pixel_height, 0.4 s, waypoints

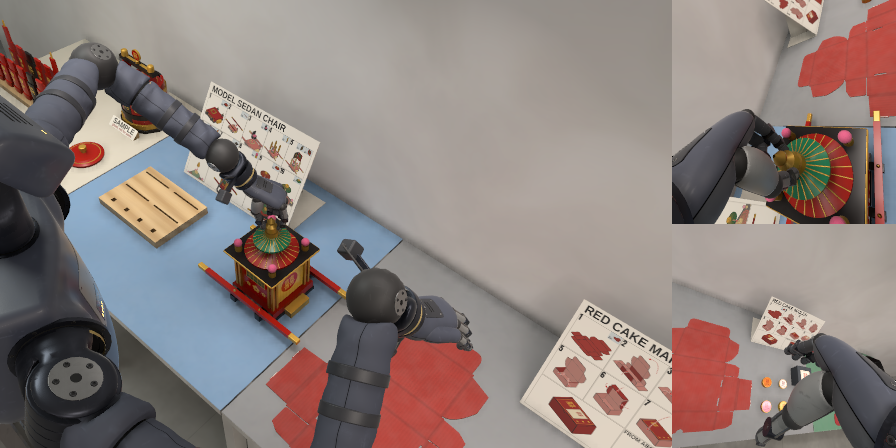R 169 804 510, 0 100 0, 89 0 45, 96, tips 15 -12 123, 21 106 124, 4 106 125, -13 107 122, -28 104 102. L -94 1096 1013, 0 100 0, -100 0 5, 10, tips 16 -29 125, 15 -66 125, 7 -44 63, -10 -41 57, -22 -42 52. Camera 1353, 4 73 68, 100 -6 0

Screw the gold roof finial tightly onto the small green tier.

R417343549 L270223257500534500490t499486496i502514496m500499500r499499499l500500500
